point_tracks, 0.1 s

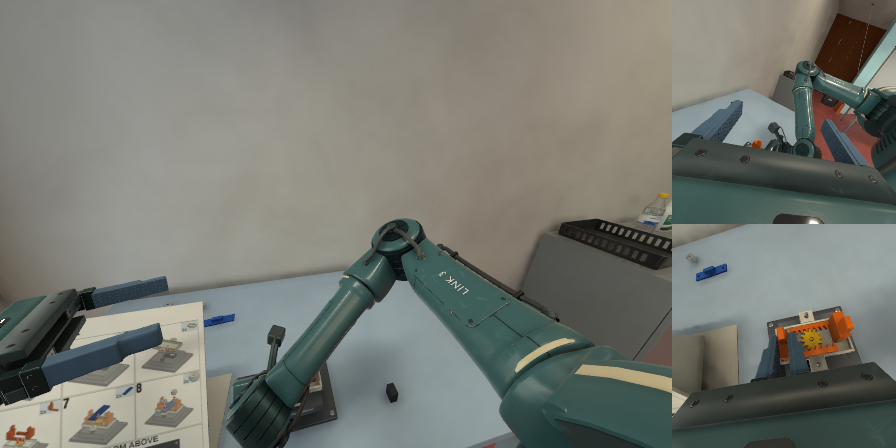R -127 316 464, -16 39 91, 97 -9 21, 13. L -220 100 269, 83 -15 53, 55 21 -81, 110. Base. Camera 1360, 0 -92 -39
0: (267.3, 392.5, 0.355)
1: (265.6, 377.2, 0.461)
2: (281.9, 373.5, 0.468)
10: (-15.4, 351.4, 0.205)
11: (144.2, 340.1, 0.216)
12: (156.3, 283.0, 0.321)
base: (0.000, 0.000, 0.000)

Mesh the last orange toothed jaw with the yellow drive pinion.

0: (267.9, 395.6, 0.359)
1: (269.2, 379.0, 0.465)
2: (279.2, 376.7, 0.469)
10: (-15.6, 351.5, 0.205)
11: (144.1, 340.1, 0.216)
12: (156.2, 283.0, 0.321)
